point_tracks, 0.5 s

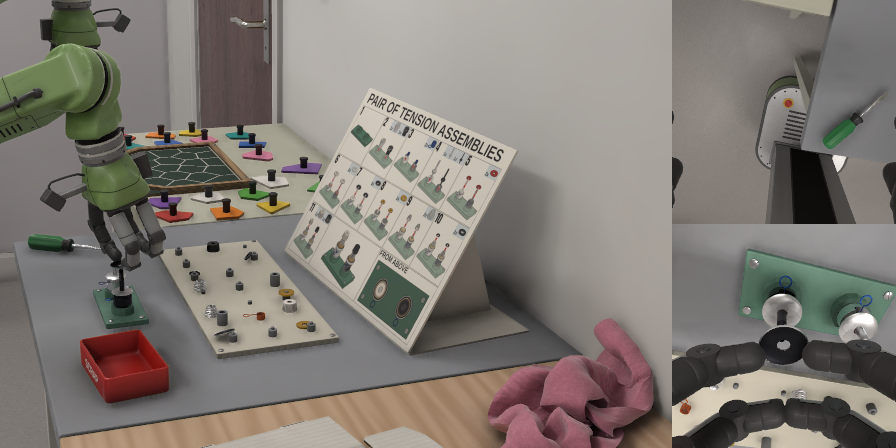R -261 47 1426, 19 88 44, -57 -27 78, 19, tips 18 -17 131, 18 18 131, -18 6 130, -18 -6 130. L -407 -189 1721, -2 95 32, 48 29 -83, 126, tips 18 74 147, 18 -74 147, -18 -74 147, -18 74 147. Base. Camera 587, 2 -95 -32
0: (109.7, 176.8, 1.373)
1: (141.7, 263.7, 1.411)
2: (128.9, 254.7, 1.441)
3: (0.018, -0.017, 0.131)
4: (0.018, 0.018, 0.131)
5: (-0.018, 0.006, 0.130)
6: (-0.018, -0.006, 0.130)
10: (72.0, 26.1, 1.682)
11: (89.9, 112.5, 1.660)
12: (63.6, 93.6, 1.781)
13: (0.018, 0.074, 0.147)
14: (0.018, -0.074, 0.147)
15: (-0.018, -0.074, 0.147)
16: (-0.018, 0.074, 0.147)
base: (0.000, 0.000, 0.000)

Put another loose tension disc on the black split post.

0: (110.5, 181.3, 1.374)
1: (140.0, 266.3, 1.417)
2: (131.9, 260.7, 1.436)
3: (0.018, -0.013, 0.130)
4: (0.018, 0.013, 0.129)
5: (-0.018, 0.004, 0.129)
6: (-0.018, -0.004, 0.129)
10: (71.9, 26.1, 1.682)
11: (89.9, 112.5, 1.660)
12: (63.5, 93.6, 1.781)
